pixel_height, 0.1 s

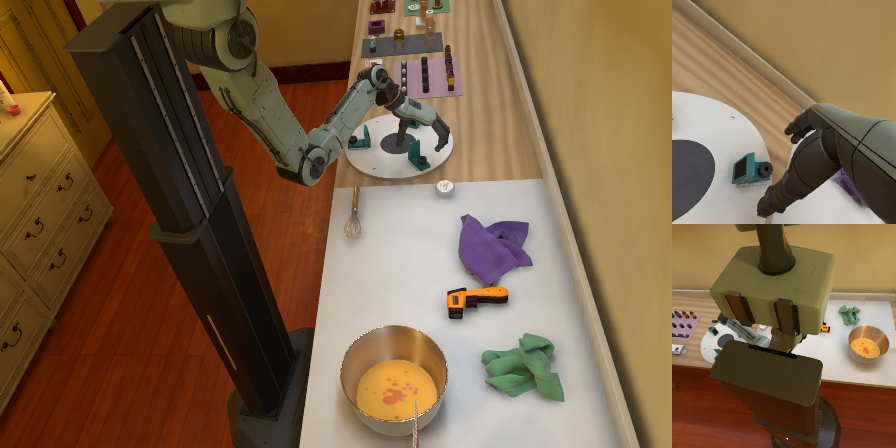R 124 977 1315, 0 100 0, 100 0 -8, 108, tips 20 -9 149, 25 123 150, 4 114 150, -17 102 147. Base. Camera 1074, -10 70 71, 99 14 0

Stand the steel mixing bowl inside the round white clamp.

R420140097500500500507t500496499i502502500m501512500r501520499 B500500500
